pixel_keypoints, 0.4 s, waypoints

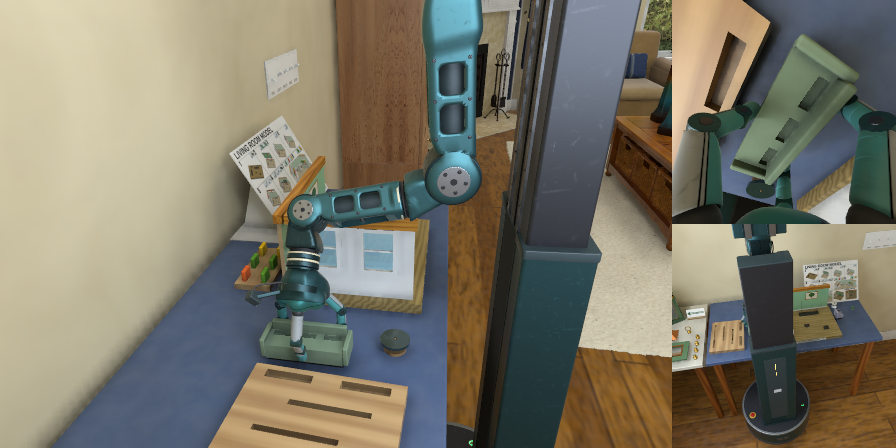R -54 221 897, 5 89 44, 21 -44 87, 90, tips 0 -40 153, 51 30 152, -52 30 152. Base. Camera 631, -5 -89 -44

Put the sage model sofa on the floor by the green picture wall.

R466591499464693508477646491t500521495i487493500m513493500 B500500500
